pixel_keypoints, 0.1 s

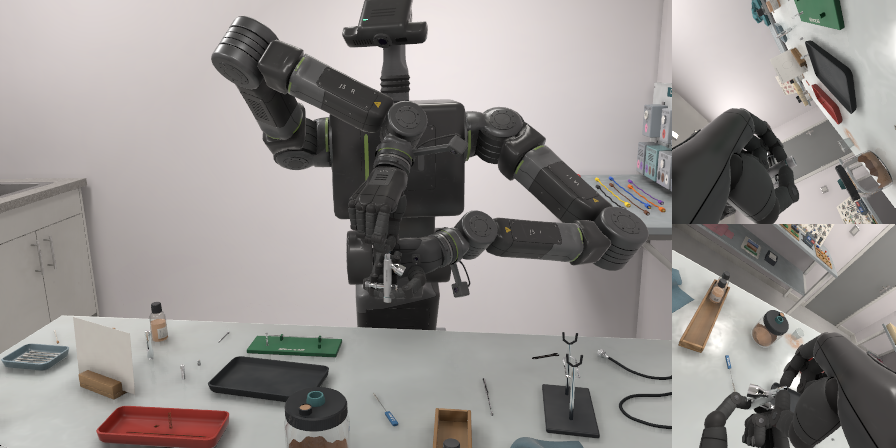R 78 48 973, 0 98 19, -46 16 -87, 0, tips 18 36 106, 19 54 108, 7 44 68, -10 41 60, -21 40 55. L 78 114 982, -36 44 -82, 92 5 -38, 0, tips 18 -35 106, 19 -55 108, 7 -45 62, -11 -43 55, -23 -42 51. Base. Camera 502, -4 -97 -24

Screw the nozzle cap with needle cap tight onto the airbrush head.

R549431499t500502499i500498499m500500500r500500500l500500500 L567550500553606500541604500t502480489i505521483m500500499r500500500l501500499
